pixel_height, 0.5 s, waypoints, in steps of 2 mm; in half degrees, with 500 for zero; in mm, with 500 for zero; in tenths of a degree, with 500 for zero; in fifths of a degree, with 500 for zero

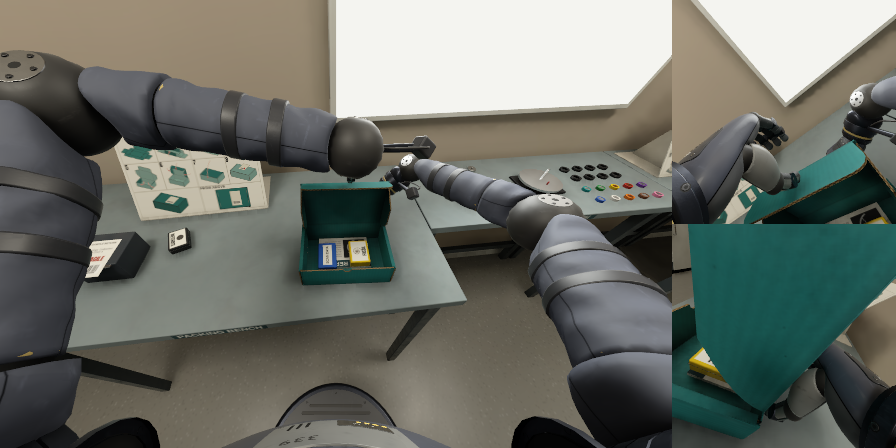R 66 512 465, -19 96 -20, -98 -18 3, 72, tips 15 3 124, 21 91 126, 4 90 125, -13 92 121, -28 93 108. L 30 282 431, -2 92 40, 4 40 -92, 50, tips 15 -14 124, 21 -79 125, 4 -79 125, -13 -80 122, -27 -82 109. Base. Head 0 48. Camera 1408, 0 74 67, 100 0 0

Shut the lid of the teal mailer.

R357225448500500500501t500500500i500500500m500500500r500500500l501501499 L350191544485500500501t500500500m500500500r500500500l500500500 B500500500
